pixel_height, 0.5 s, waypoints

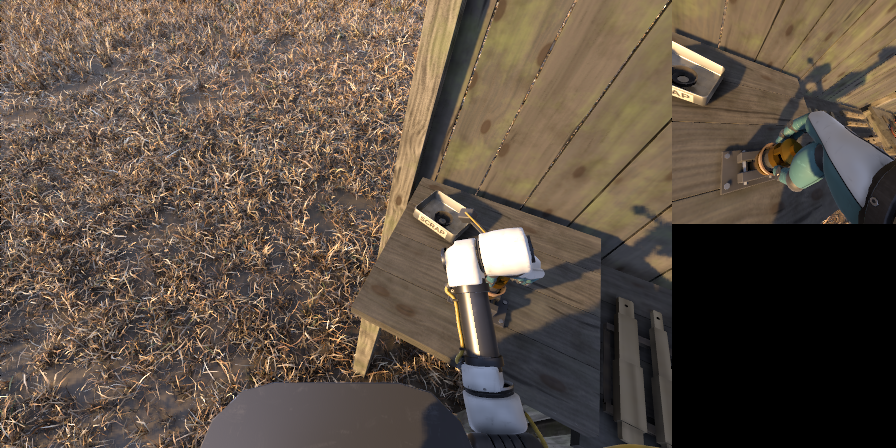R 363 603 329, 0 100 1, 90 -1 44, 29, tips 11 24 124, 25 67 125, 7 70 126, -10 43 56, -22 42 51. Base. Camera 737, 0 78 62, 100 0 0

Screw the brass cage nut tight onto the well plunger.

R499275142499484500521t500488500i500513500m500513500r500498502l500499502 B500500500
